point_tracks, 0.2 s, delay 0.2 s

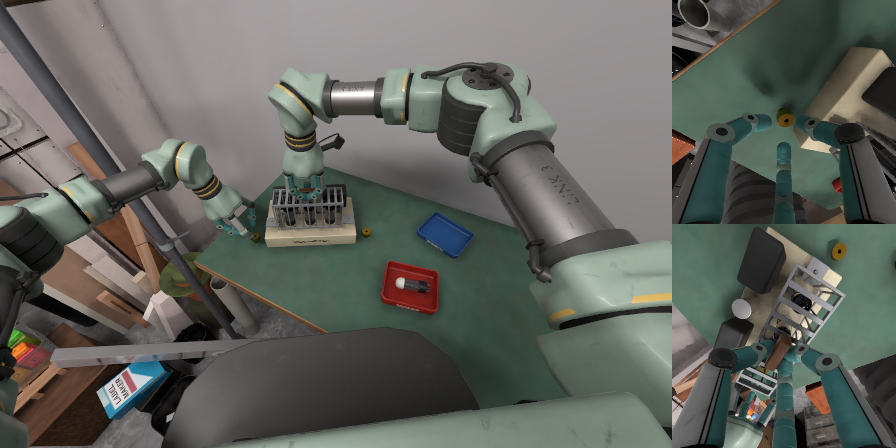R -71 -75 635, -2 58 82, 4 82 -57, 7, tips 0 -21 147, 6 4 146, -5 5 147. L -242 15 708, 29 60 74, 44 -77 46, 33, tips 0 24 147, 21 -12 147, -21 -12 146. Base. Head -6 50. Camera 608, 0 -64 -77
0: (301.7, 153.4, 0.537)
1: (306.2, 188.3, 0.643)
2: (305.9, 196.7, 0.628)
3: (0.000, -0.021, 0.147)
4: (0.006, 0.004, 0.146)
5: (-0.005, 0.005, 0.147)
10: (218.3, 198.7, 0.619)
11: (251.6, 220.9, 0.720)
12: (240.0, 236.2, 0.696)
13: (0.000, 0.024, 0.147)
14: (0.021, -0.012, 0.147)
15: (-0.021, -0.012, 0.146)
base: (0.000, 0.000, 0.000)
head: (-0.108, 0.874)

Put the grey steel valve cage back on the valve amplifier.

0: (302.5, 156.1, 0.545)
1: (306.7, 191.2, 0.649)
2: (306.6, 197.4, 0.637)
3: (0.000, -0.008, 0.142)
4: (-0.007, -0.004, 0.138)
5: (0.008, -0.004, 0.138)
10: (218.6, 198.3, 0.621)
11: (251.8, 220.5, 0.722)
12: (240.1, 235.8, 0.697)
14: (0.022, -0.012, 0.146)
15: (-0.022, -0.012, 0.146)
